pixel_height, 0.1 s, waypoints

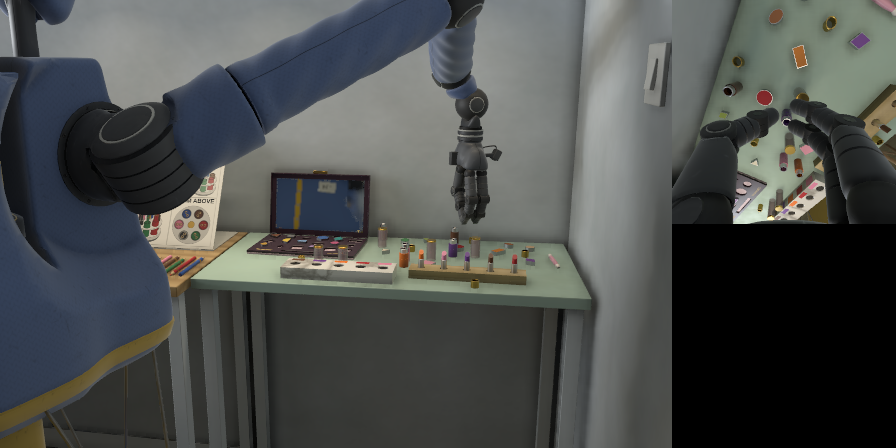R 313 356 1562, -1 100 0, 26 0 -97, 12, tips 0 -18 176, 15 17 179, -15 17 178. Base. Camera 459, 0 24 97, 100 1 0

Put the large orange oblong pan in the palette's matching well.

R493218089500466498501t500499500i500500499m500500500 B500500501
